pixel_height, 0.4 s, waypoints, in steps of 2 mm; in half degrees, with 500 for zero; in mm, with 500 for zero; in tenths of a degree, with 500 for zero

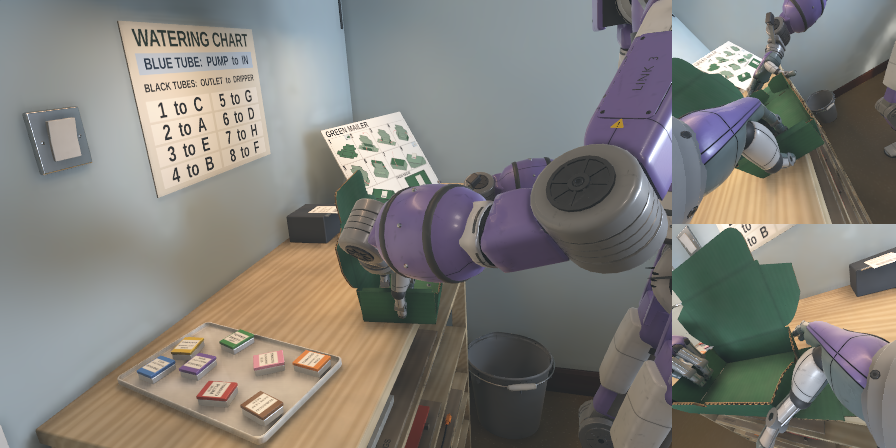R 130 389 948, -32 56 -76, -92 0 39, 96, tips 16 -37 105, 21 130 107, 4 131 108, -13 131 104. L 71 388 750, 3 99 14, -26 14 -95, 16, tips 16 -31 124, 24 -61 125, 6 -62 124, -10 -44 56. Base. Camera 1241, -3 30 95, 99 11 0

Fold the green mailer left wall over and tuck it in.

R417257426500500500500t500499500i500500501m500500499r500500501 L402304426501499499485t500484495i499508498m500506498r500503509 B500500500
